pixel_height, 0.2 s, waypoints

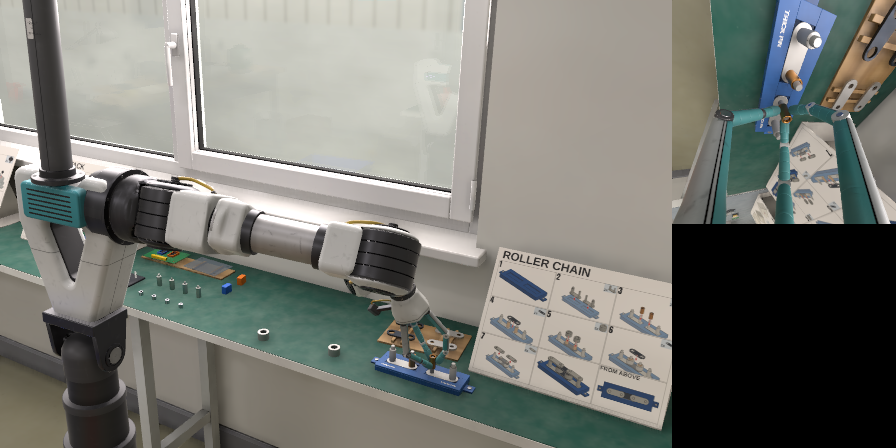R 228 842 1359, 38 91 15, 65 -38 67, 13, tips 0 -13 199, 12 7 199, -10 6 200. Base. Camera 893, 0 35 94, 100 -1 0

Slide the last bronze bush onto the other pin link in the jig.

R431364040499500500488t500503499i493496497m505498498 B501500500
